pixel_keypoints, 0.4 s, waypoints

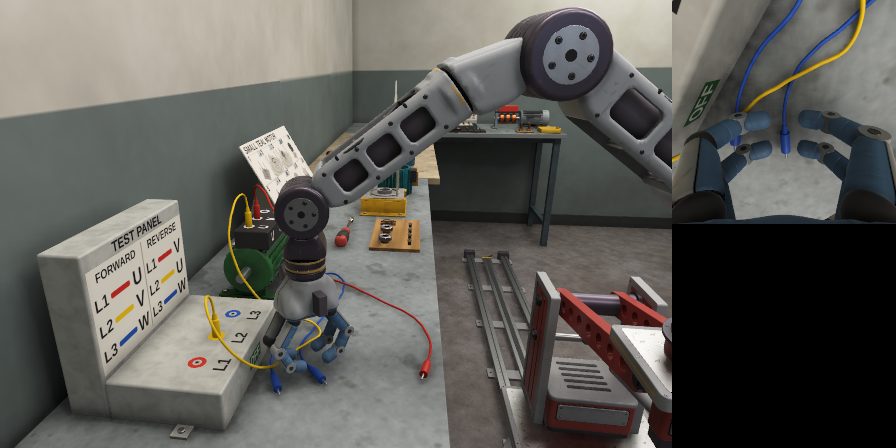R -42 214 750, 2 95 32, 86 -17 48, 26, tips 19 -20 131, 18 22 131, -18 22 131, -18 -21 131. Base. Camera 458, -1 -95 -32

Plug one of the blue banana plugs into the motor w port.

R470617509463724512482713505t500504500i500492500m500492500r500510500 B500500500
